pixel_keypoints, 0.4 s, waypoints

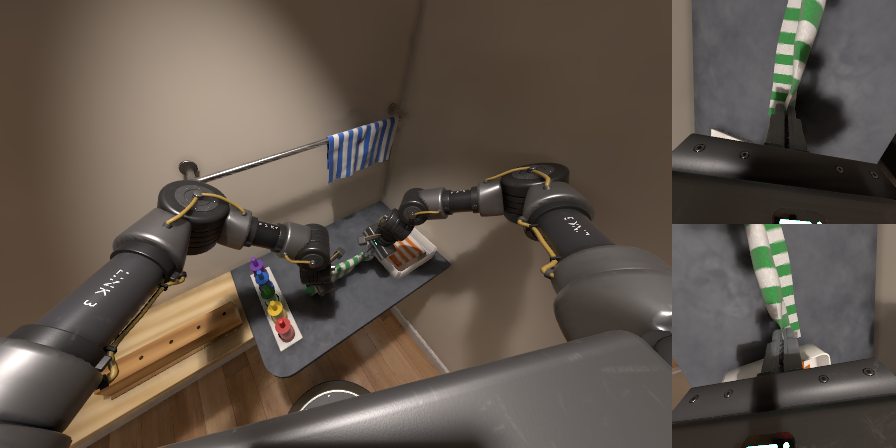R 113 104 812, -31 49 82, -51 -81 29, 2. L -52 182 744, -1 35 94, 50 81 -29, 2. Base. Head -11 49. Camera 773, 0 -66 -75

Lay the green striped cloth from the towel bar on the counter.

R551539505537563503532551506 L488594506489599508488595504 B500500500
